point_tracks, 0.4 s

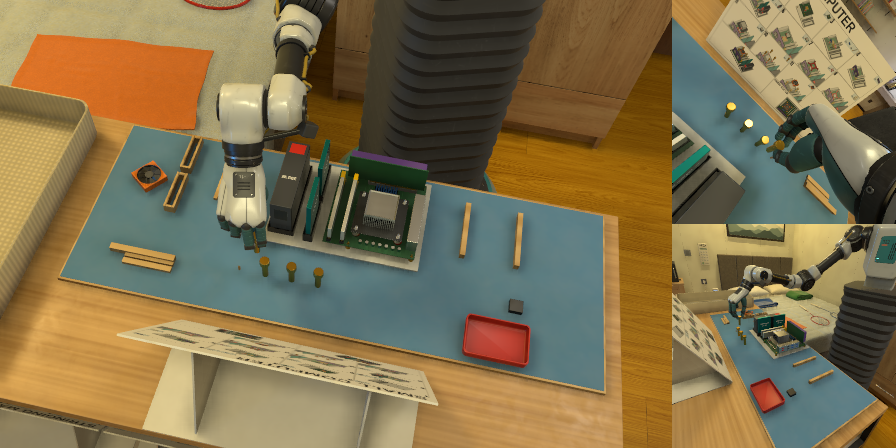R -135 17 1182, -5 55 83, 3 83 -55, 11, tips 15 33 125, 24 61 125, 7 58 125, -10 41 60, -22 40 55. Base. Camera 1113, 5 -55 -83
0: (251.2, 190.8, 1.082)
1: (255.0, 225.2, 1.191)
2: (254.4, 240.7, 1.174)
3: (0.015, 0.033, 0.125)
4: (0.024, 0.061, 0.125)
5: (0.007, 0.058, 0.125)
6: (-0.010, 0.041, 0.060)
7: (-0.022, 0.040, 0.055)
base: (0.000, 0.000, 0.000)

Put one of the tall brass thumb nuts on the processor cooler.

0: (277.8, 180.2, 1.070)
1: (278.0, 218.1, 1.176)
2: (281.5, 227.7, 1.166)
3: (0.015, 0.041, 0.123)
4: (0.023, 0.057, 0.124)
5: (0.007, 0.055, 0.124)
6: (-0.011, 0.042, 0.058)
7: (-0.022, 0.040, 0.052)
